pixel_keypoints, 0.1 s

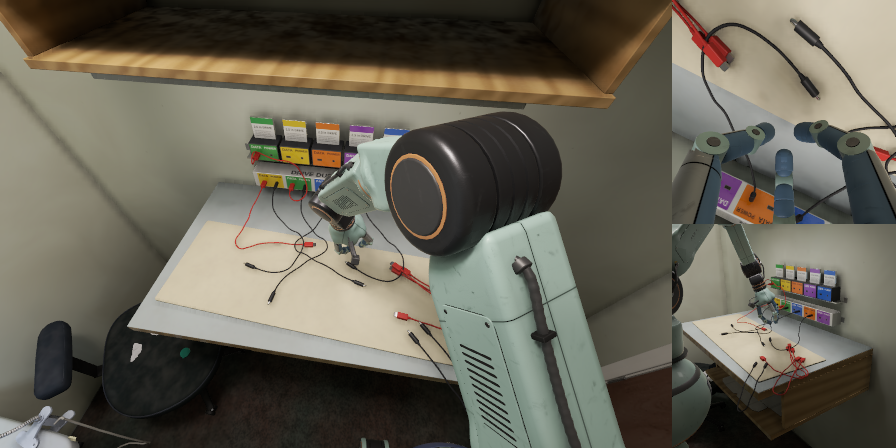R 52 52 782, 24 40 88, -93 -17 33, 22, tips 0 -19 147, 17 10 147, -16 10 146. Base. Head 8 50. Camera 1555, 0 -64 -77

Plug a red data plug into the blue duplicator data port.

R512499502526532496510523502t500500500i500500500m500500500 B500500500
